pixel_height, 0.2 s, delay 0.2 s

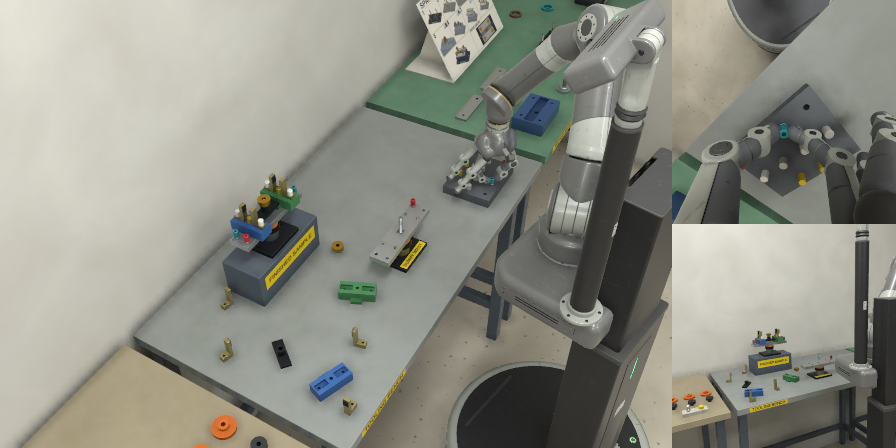R 360 1435 1661, 0 100 0, -98 0 -22, 8, tips 0 -17 175, 30 115 165, 0 14 178, -30 114 165. Base. Camera 1494, -4 69 72, 100 6 0

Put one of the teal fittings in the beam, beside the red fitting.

R490171083500496500492t500511496i500488508m500482492r500487508
